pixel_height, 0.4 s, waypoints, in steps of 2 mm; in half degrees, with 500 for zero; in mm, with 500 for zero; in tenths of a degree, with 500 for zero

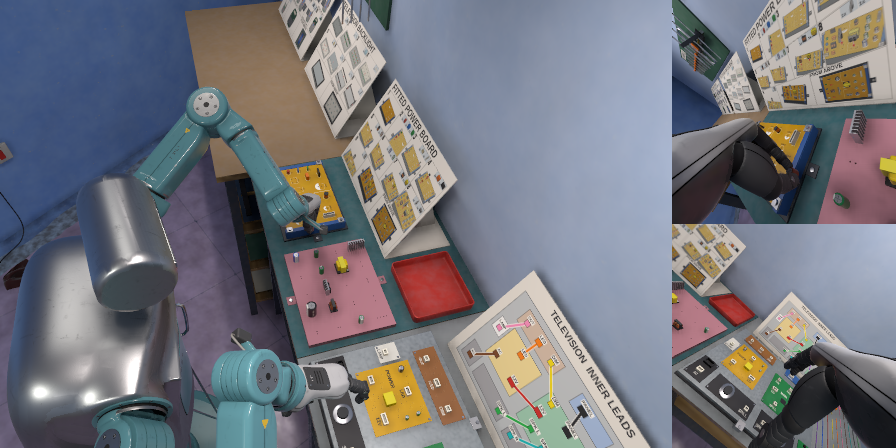R 5 796 296, 0 100 0, 96 0 28, 96, tips 15 -12 123, 21 106 124, 4 106 125. L -32 985 825, 2 100 5, -28 5 -96, 0, tips 15 -35 124, 16 -56 125, 7 -44 63. Base. Camera 1916, 3 76 65, 100 -3 0

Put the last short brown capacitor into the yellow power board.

R322400560 L301215464500434500499t501488496i502511496m500500500 B500500500
